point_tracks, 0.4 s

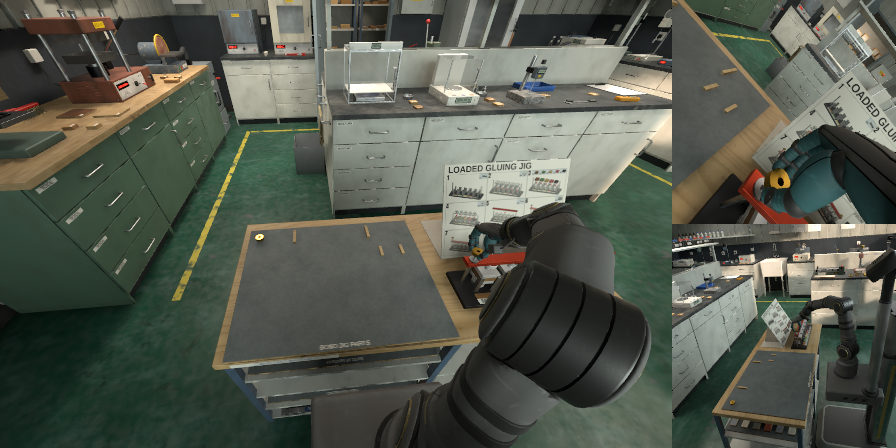R 361 70 632, 2 74 67, -10 -67 74, 19, tips 13 23 104, 17 53 105, 3 55 105. Base. Camera 632, 0 -75 -67
0: (495.8, 214.7, 0.552)
1: (480.1, 256.3, 0.618)
2: (472.2, 244.8, 0.647)
3: (0.013, 0.023, 0.104)
4: (0.017, 0.053, 0.105)
5: (0.003, 0.055, 0.105)
base: (0.000, 0.000, 0.000)

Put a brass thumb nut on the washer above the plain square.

0: (494.9, 216.0, 0.555)
1: (477.9, 255.0, 0.626)
2: (472.9, 247.9, 0.644)
3: (0.015, 0.039, 0.100)
4: (0.017, 0.042, 0.102)
5: (0.004, 0.049, 0.103)
